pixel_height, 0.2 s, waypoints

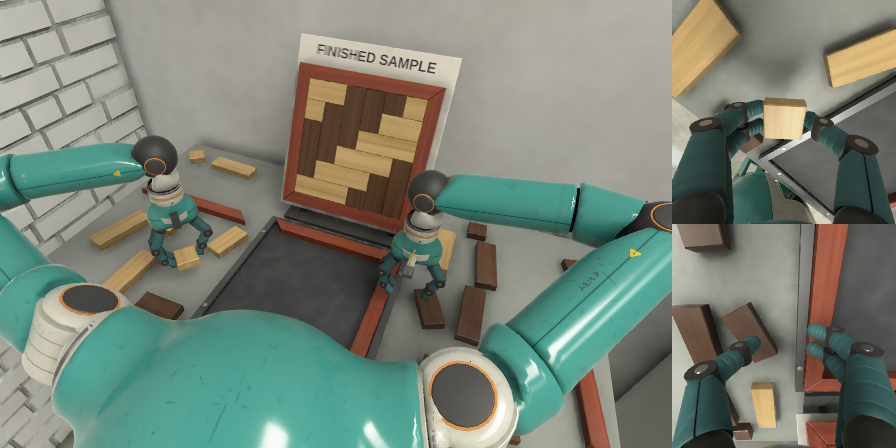R 163 615 504, 0 100 -2, -94 0 34, 52, tips 0 -35 145, 12 34 147, -12 34 147. L -298 610 581, 0 100 -2, 88 0 47, 39, tips 0 29 145, 12 -28 146, -12 -28 146. Base. Camera 680, 2 66 75, 100 -3 0

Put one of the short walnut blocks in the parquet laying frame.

R437281065501496499501t500500500i500500500m500500500 L217252071499486499485t500486496i500511497m500511497 B500500500
